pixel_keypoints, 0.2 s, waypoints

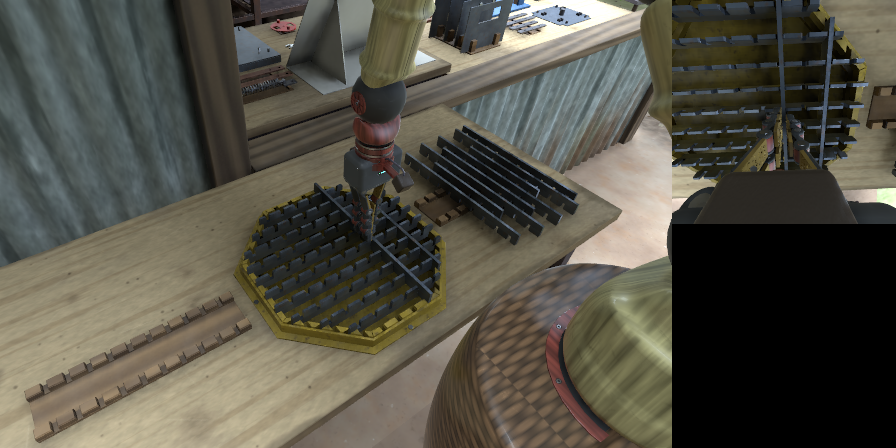R 60 6 865, -2 72 70, 82 -39 42, 5. Base. Camera 662, 3 -72 -69

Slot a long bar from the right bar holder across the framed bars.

R534429500522509496538496504 B500500500
